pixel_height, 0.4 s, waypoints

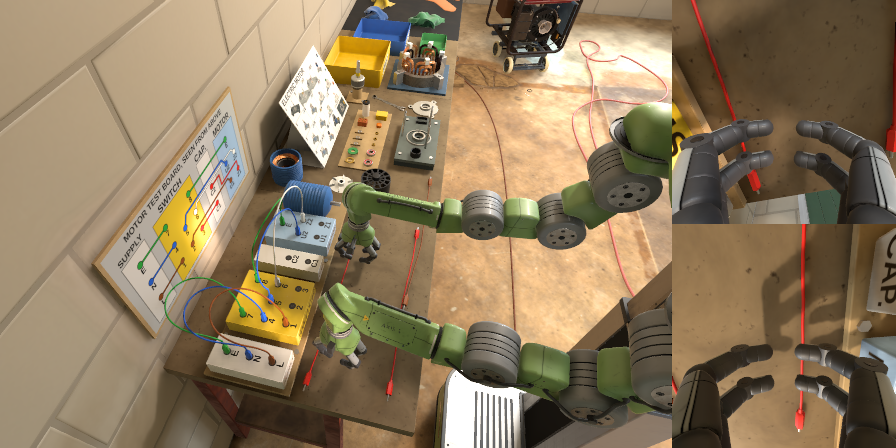R 53 1015 734, 0 100 0, -95 0 30, 21, tips 19 -18 131, 18 19 131, -18 19 130, -18 -19 131. L -3 1013 422, 0 100 0, 87 0 -48, 22, tips 18 19 131, 18 -19 131, -18 -19 130, -18 19 131. Base. Camera 1042, -1 76 65, 100 1 0

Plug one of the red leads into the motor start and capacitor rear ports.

R356255028500500500500t500499500i500500500m500500501r500500500 L339354029500500500501t500500500i500500500m500500500r500500500 B507454499
